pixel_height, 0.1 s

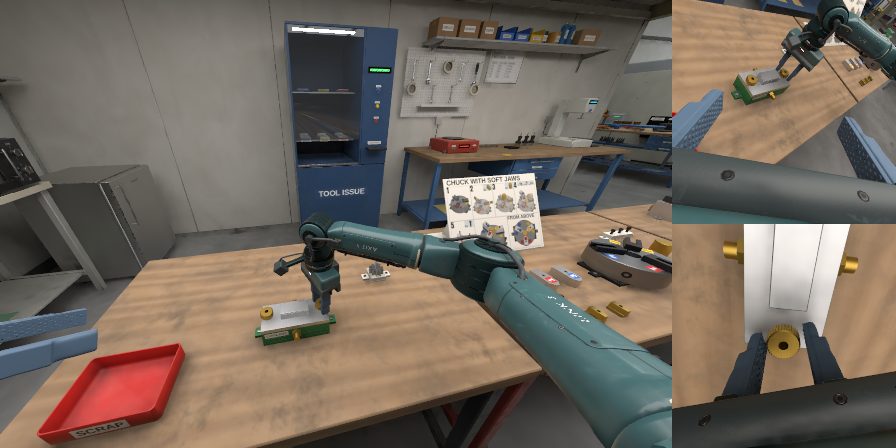R -38 434 406, 0 100 0, -53 0 85, 36. L -302 229 174, 62 39 68, 78 -34 -52, 110. Base. Camera 505, 0 46 89, 100 0 0

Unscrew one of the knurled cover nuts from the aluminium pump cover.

R320302071500555500500 L075328276 B500500500
